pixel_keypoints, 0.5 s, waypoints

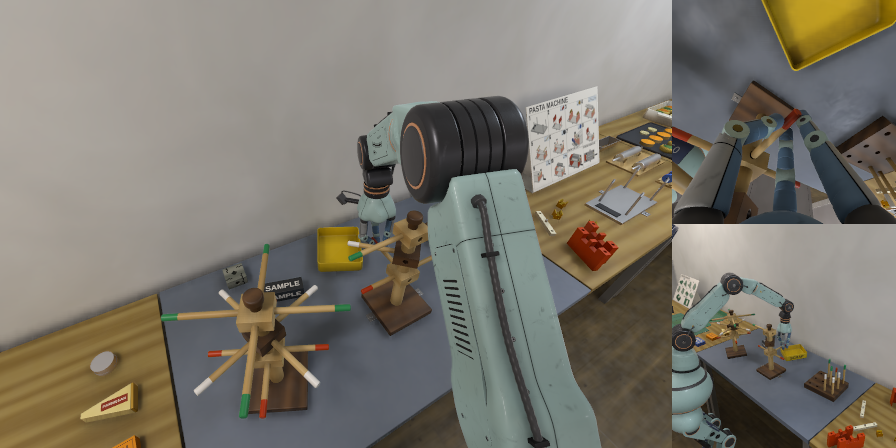R 104 47 818, 6 80 59, 81 -39 44, 17, tips 0 -9 146, 14 16 156, -15 12 156. Base. Head -29 42. Camera 730, 0 -74 -67

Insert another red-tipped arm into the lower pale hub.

R543469494539531499545525491t500505498i500497500m501496500 E501500
